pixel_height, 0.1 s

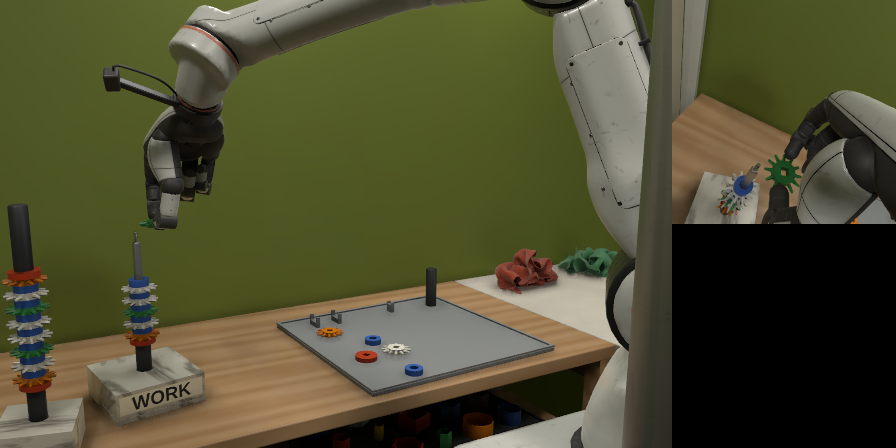R -262 184 964, -16 99 -1, -37 -5 93, 21, tips 24 37 155, 24 97 157, 9 63 96, -14 58 86, -30 57 77. Base. Camera 448, 0 19 98, 100 1 0

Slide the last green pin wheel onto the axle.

R156225265500500499485t500504499i501496499m500500501r500500500l500500501 B500500500
